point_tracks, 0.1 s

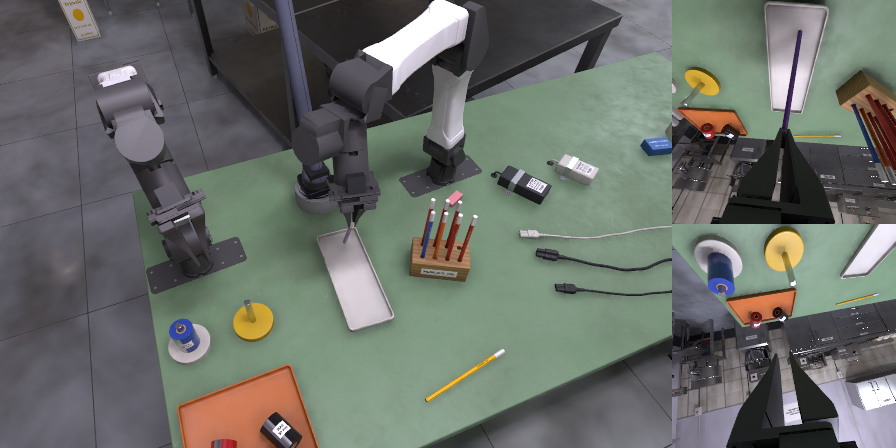R -209 52 717, 43 90 11, 86 -44 27, 15. L 27 -6 823, 8 91 42, 99 -13 10, 7. Camera 1620, -1 -62 -78
0: (164.5, 186.2, 0.704)
1: (190.1, 261.3, 0.712)
2: (210.9, 251.1, 0.721)
10: (345.1, 154.4, 0.773)
11: (357.4, 218.4, 0.825)
12: (342.7, 220.4, 0.822)

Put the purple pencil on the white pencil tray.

0: (164.5, 186.2, 0.704)
1: (189.9, 261.3, 0.712)
2: (210.8, 251.1, 0.721)
10: (348.4, 166.7, 0.771)
11: (358.7, 230.6, 0.821)
12: (347.7, 232.2, 0.819)
